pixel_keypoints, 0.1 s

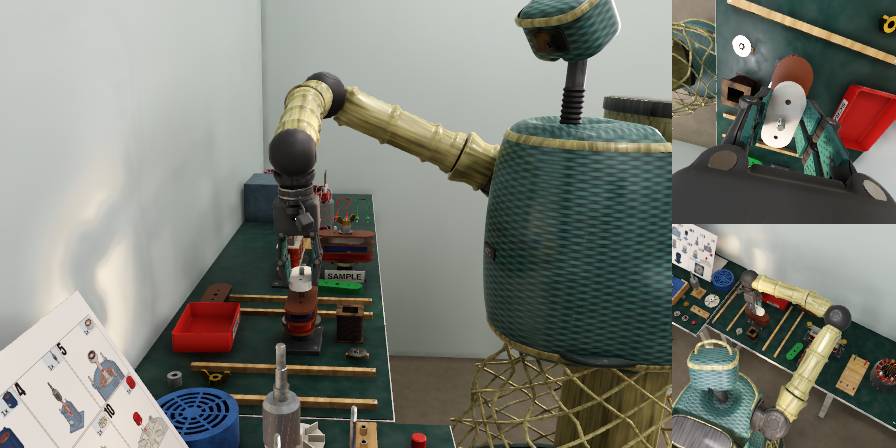R -66 92 1093, 4 94 34, -100 2 4, 42. Base. Camera 534, 2 -96 -27

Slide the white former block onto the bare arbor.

R460491503476579503451580503 B500500500
